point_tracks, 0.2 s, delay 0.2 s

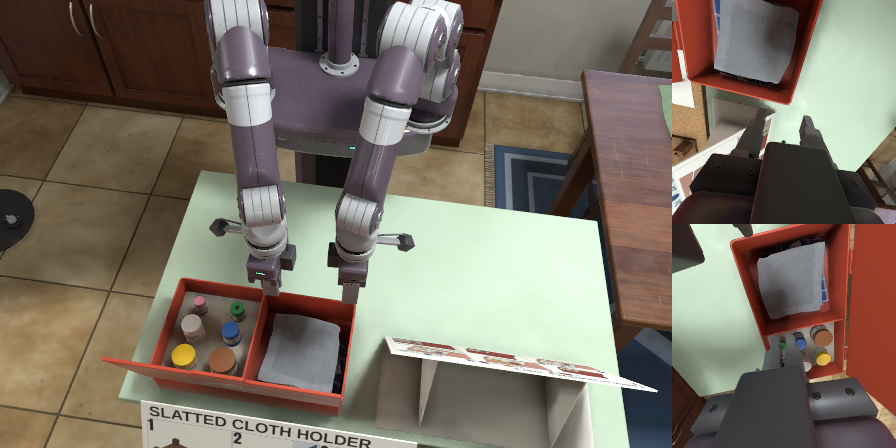R -116 113 1076, -1 64 77, -17 76 -63, 9. L 28 115 1113, -4 59 80, 9 -80 60, 49. Base. Camera 1155, 3 -58 -81
0: (266.0, 244.8, 0.983)
1: (273.1, 278.2, 1.085)
2: (269.4, 291.2, 1.067)
10: (354.0, 248.2, 1.017)
11: (351.2, 268.2, 1.134)
12: (348.6, 299.9, 1.092)
base: (0.000, 0.000, 0.000)

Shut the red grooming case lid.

0: (248.8, 226.2, 0.897)
1: (259.5, 279.8, 0.977)
2: (256.1, 288.1, 0.962)
10: (399.6, 217.3, 1.060)
11: (385.6, 240.1, 1.179)
12: (397.8, 274.8, 1.126)
